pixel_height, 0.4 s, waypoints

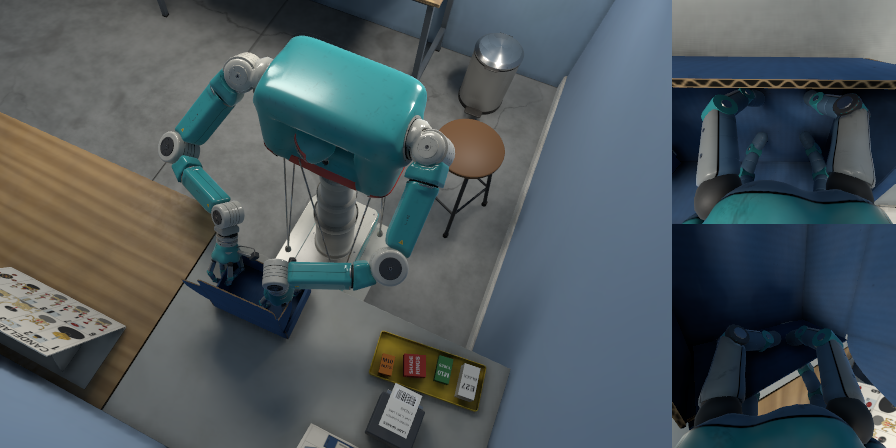R -291 1386 492, -11 78 -61, -89 -35 -29, 18, tips 0 -14 118, 12 0 120, 0 18 118, -18 0 118. L -130 1419 442, -2 100 0, 93 2 37, 61, tips 0 37 123, 36 0 123, 0 -38 123, -36 0 123. Base. Camera 1435, 2 90 44, 100 -2 0

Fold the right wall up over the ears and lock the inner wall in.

R225281041499500500486t500505497i483500488m500491496r506500497 L282301000502500499503t500505501i505500502m500501500r494500503 B500500500
